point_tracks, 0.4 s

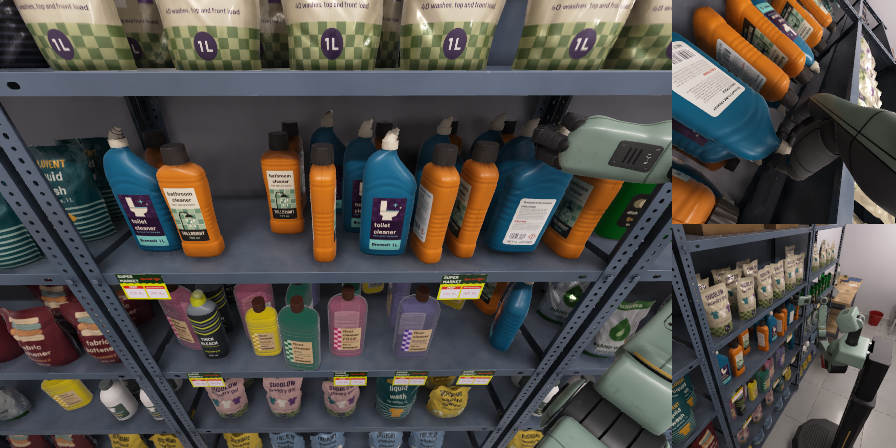R 398 -151 468, 21 -54 81, -98 -11 18, 22, tips 20 36 148, 32 77 150, 8 76 149, -13 52 68. Base. Head 0 31. Camera 1512, 0 -85 -52
0: (603.6, 161.4, 0.370)
1: (575.3, 137.8, 0.464)
2: (548.5, 136.5, 0.472)
3: (0.020, 0.036, 0.148)
4: (0.032, 0.077, 0.150)
5: (0.008, 0.076, 0.149)
6: (-0.013, 0.052, 0.068)
base: (0.000, 0.000, 0.000)
head: (0.000, 0.550)

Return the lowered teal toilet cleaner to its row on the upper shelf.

0: (595.6, 156.8, 0.380)
1: (565.3, 134.0, 0.475)
2: (548.4, 133.2, 0.480)
3: (0.020, 0.061, 0.139)
4: (0.029, 0.060, 0.145)
5: (0.007, 0.064, 0.144)
